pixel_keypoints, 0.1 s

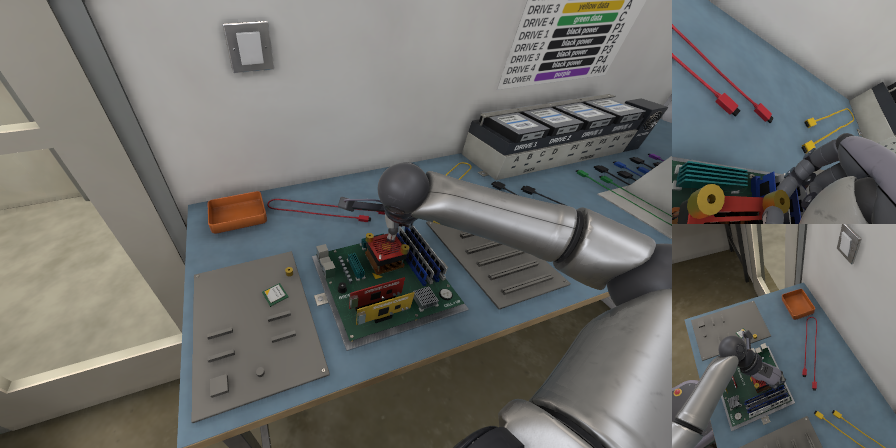R 117 20 604, 0 75 66, 37 -62 70, 5, tips 15 26 90, 15 49 92, 5 38 52, -9 36 47. Base. Head -30 42. Camera 477, 0 -74 -67

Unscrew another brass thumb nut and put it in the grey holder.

R564438501558517505555507499t501508497i502492495m500499501r500500500 B500500500 E499500
